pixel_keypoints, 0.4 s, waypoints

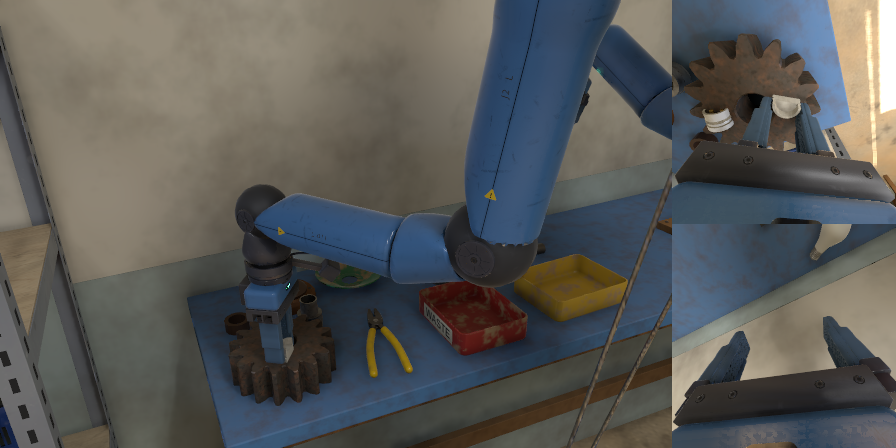R 431 -205 1212, -9 68 73, -99 0 -12, 94. L -86 187 890, 7 92 40, -25 40 -88, 32. Base. Camera 595, -7 -91 -40

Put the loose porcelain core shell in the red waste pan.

R726277500 L434575499437692501447664497 B500500500
